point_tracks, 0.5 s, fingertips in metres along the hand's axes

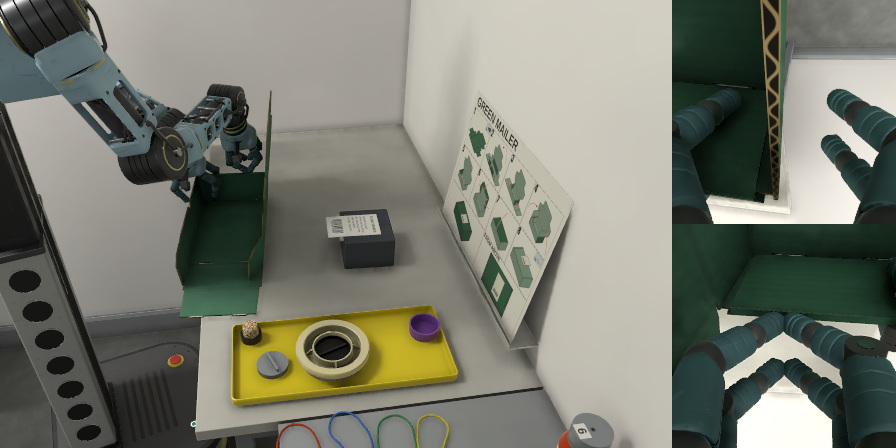R -221 -154 1464, 8 52 85, -99 12 2, 0, tips 19 -7 131, 19 6 131, -19 7 130, -19 -7 130. L -345 -86 1495, 11 59 80, -99 15 2, 56, tips 19 36 131, 19 -36 131, -19 -37 131, -19 36 131. Base. Camera 1615, -1 -81 -59
0: (235.3, 129.6, 1.362)
1: (250.0, 160.8, 1.464)
2: (242.1, 161.8, 1.464)
3 thumb: (0.019, -0.007, 0.131)
4 index: (0.019, 0.006, 0.131)
5 middle: (-0.019, 0.007, 0.130)
6 ring: (-0.019, -0.007, 0.130)
10: (184.5, 157.3, 1.399)
11: (184.4, 191.6, 1.496)
12: (213.9, 187.1, 1.494)
13 thumb: (0.019, 0.036, 0.131)
14 index: (0.019, -0.036, 0.131)
15 middle: (-0.019, -0.037, 0.131)
16 ring: (-0.019, 0.036, 0.131)
base: (0.000, 0.000, 0.000)

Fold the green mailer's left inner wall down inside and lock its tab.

0: (235.8, 135.5, 1.371)
1: (250.4, 166.0, 1.472)
2: (242.5, 167.0, 1.473)
3 thumb: (0.019, 0.018, 0.114)
4 index: (0.019, -0.029, 0.104)
5 middle: (-0.019, -0.029, 0.104)
6 ring: (-0.019, 0.029, 0.103)
10: (184.9, 158.5, 1.405)
11: (184.9, 194.1, 1.499)
12: (212.9, 190.1, 1.498)
14 index: (0.019, -0.033, 0.130)
15 middle: (-0.019, -0.034, 0.131)
16 ring: (-0.019, 0.037, 0.131)
